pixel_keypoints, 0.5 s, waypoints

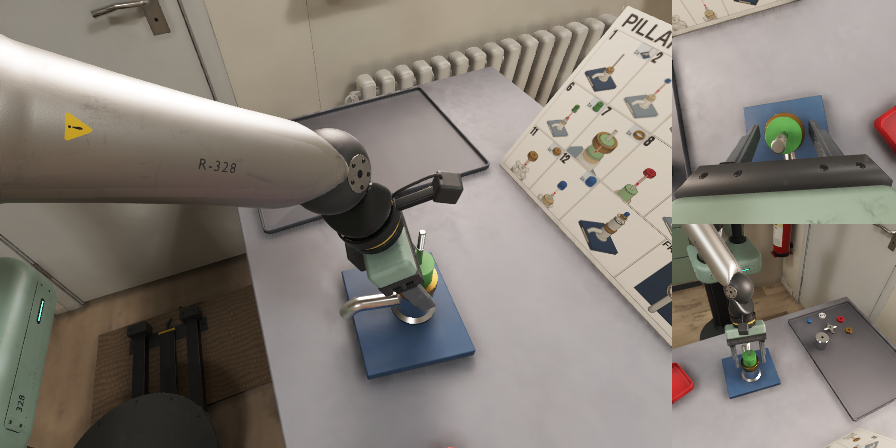R 105 67 498, 50 51 70, 12 76 -64, 69. Base. Camera 530, -9 -64 -76

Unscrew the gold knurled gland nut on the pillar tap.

R554457566602547471555604524 B500500500
